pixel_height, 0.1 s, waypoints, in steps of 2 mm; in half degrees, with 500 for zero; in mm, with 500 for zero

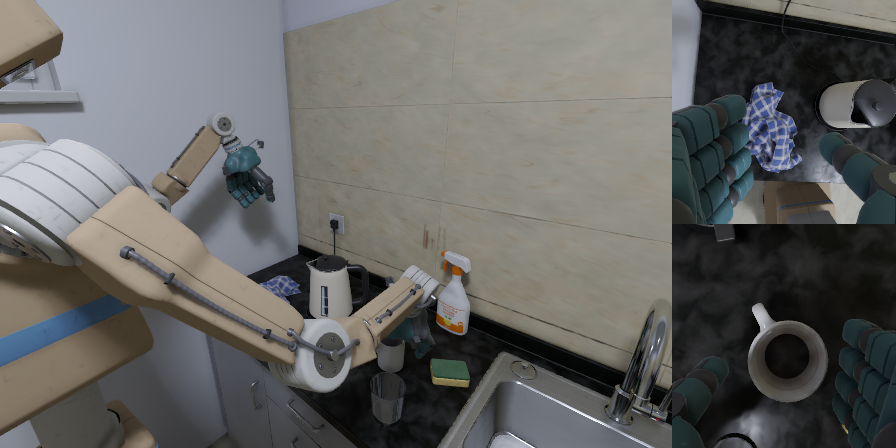R 140 623 740, -12 91 40, 97 1 25, 112, tips 0 -71 180, 43 67 183, 14 67 183, -14 67 183, -43 67 183. L -278 285 1112, 32 93 20, 78 -14 -61, 70, tips 0 49 180, 43 -46 183, 14 -46 183, -14 -46 183, -43 -46 183. Camera 1515, -1 34 94, 100 3 0

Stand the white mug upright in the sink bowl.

R390345434500500499486t500513500i500494500m500494500r500494500l500494500 L259194615499500500501t500500500i500499500m500499500r500499500l500499500
